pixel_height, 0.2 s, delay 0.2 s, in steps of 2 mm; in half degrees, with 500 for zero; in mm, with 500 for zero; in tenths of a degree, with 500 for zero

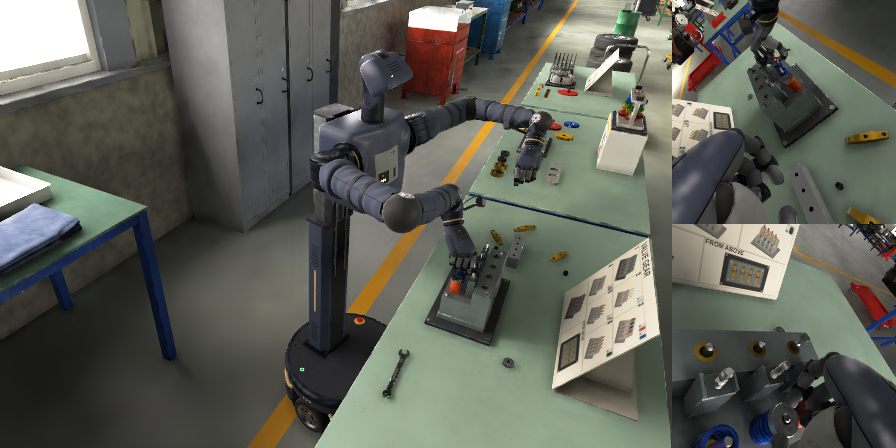R 389 843 1123, 0 100 0, 31 0 -95, 14, tips 17 26 106, 17 67 108, 6 44 67, -10 41 60, -22 40 54. L 647 735 1480, 0 100 0, 47 0 88, 11, tips 18 -29 106, 17 -66 108, 7 -44 74, -9 -41 66, -21 -39 59. Base. Camera 1823, 1 53 85, 100 -3 0

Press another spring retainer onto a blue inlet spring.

R460269491500500500501t500499500i500501500m500500501r500501499l501500500 L516183544500500500501t500500500i499500500m500500500r500500500l500500500 B500500500
